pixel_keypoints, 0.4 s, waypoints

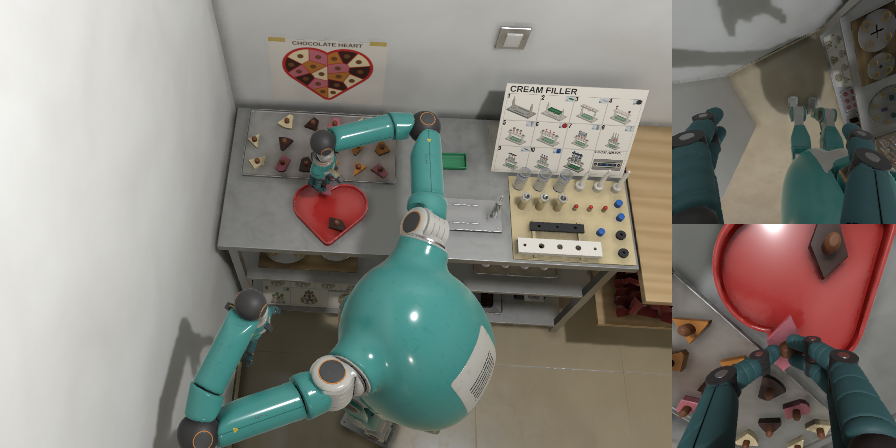R -37 -125 2053, 0 43 90, -69 66 -31, 6, tips 0 -12 145, 12 11 147, -12 12 146. L -189 281 1685, 0 44 90, 50 -78 38, 126, tips 0 75 145, 12 -74 147, -12 -74 147. Base. Camera 2661, 0 -44 -90

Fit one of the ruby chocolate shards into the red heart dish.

R487409501489436500485441501t500508497i500493497m500494498 B500500500
